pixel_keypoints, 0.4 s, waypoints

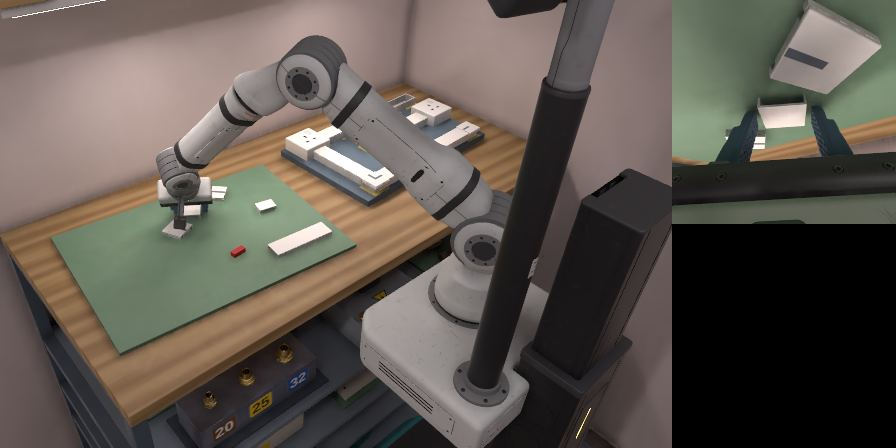R -336 -38 1404, -11 32 94, -99 7 -14, 54. Base. Camera 1744, 4 -79 -61

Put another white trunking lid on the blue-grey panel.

R348428510371474501339477501
